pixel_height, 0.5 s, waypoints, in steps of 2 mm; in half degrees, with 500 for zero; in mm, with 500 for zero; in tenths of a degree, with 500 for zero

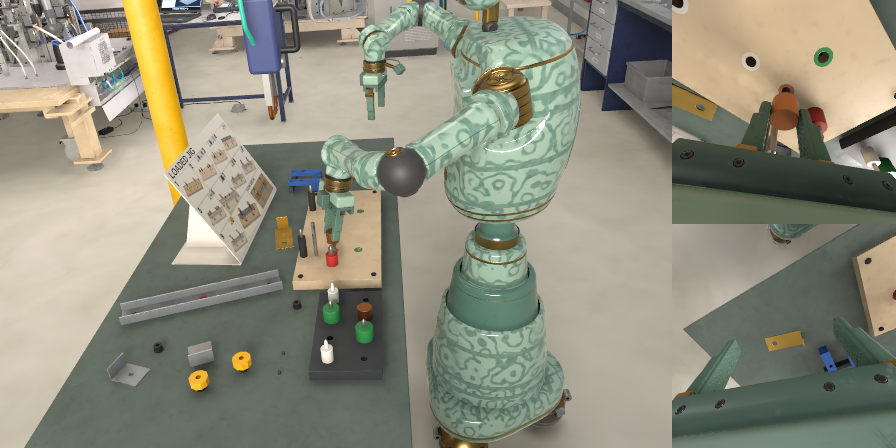R 78 615 1742, -1 100 0, -32 0 -95, 110. L -70 755 1249, -18 98 -9, 44 0 -90, 31. Base. Camera 1693, -4 50 86, 100 8 0

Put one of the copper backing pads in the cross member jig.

R375108539 L332239458501500501469 B500500499
